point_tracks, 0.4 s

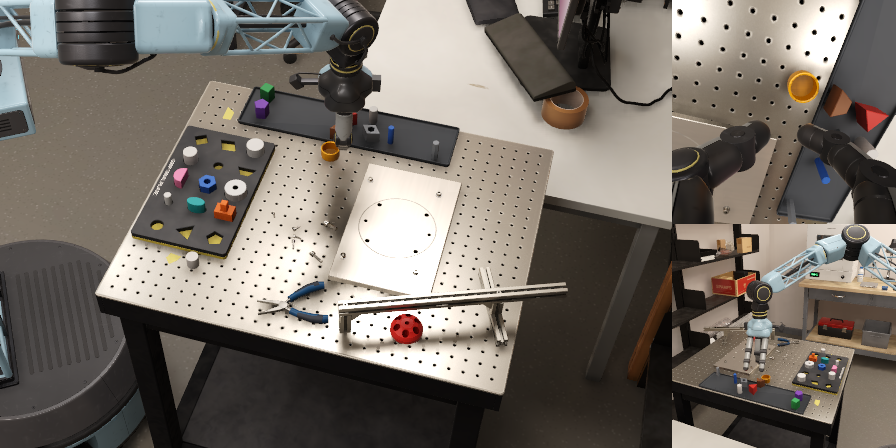R 15 -180 1991, -2 59 81, 4 -81 59, 23, tips 0 -25 176, 30 124 157, 0 22 178, -30 125 157. Base. Camera 2383, 1 -64 -76
0: (344.4, 87.0, 1.894)
1: (342.4, 138.6, 1.978)
2: (343.1, 121.8, 2.003)
3: (0.000, -0.025, 0.176)
4: (0.030, 0.124, 0.157)
5: (0.000, 0.022, 0.178)
6: (-0.030, 0.125, 0.157)
base: (0.000, 0.000, 0.000)

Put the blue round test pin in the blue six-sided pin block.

0: (387.6, 69.1, 1.935)
1: (385.5, 121.0, 2.017)
2: (383.5, 105.2, 2.043)
4: (0.030, 0.125, 0.157)
6: (-0.030, 0.124, 0.157)
